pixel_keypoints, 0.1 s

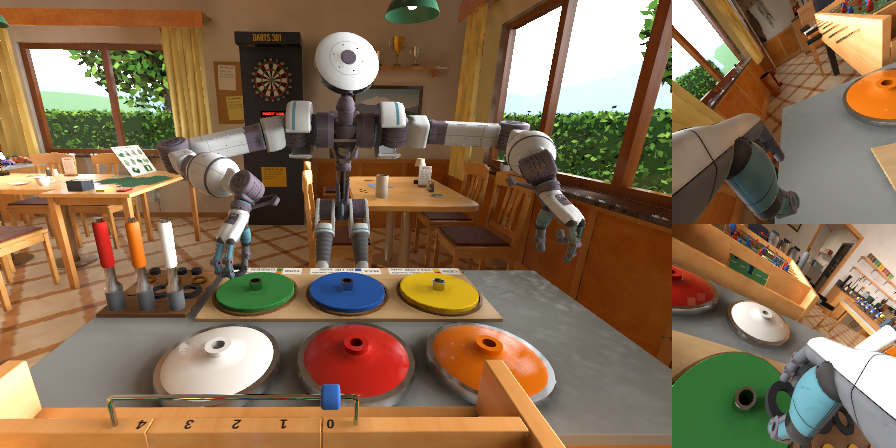R -299 128 961, -1 96 29, -33 27 -90, 60, tips 21 18 153, 30 97 155, 6 100 154. L 616 76 904, -1 95 30, -35 -28 89, 35, tips 21 -20 153, 21 -96 155, 8 -54 93. Base. Camera 505, 1 -96 -29

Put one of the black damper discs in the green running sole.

R406507498415558491402570505t501512499i499491499m500497499 L725478500705533504727545496t500500500i500500500m500500500 B500500500
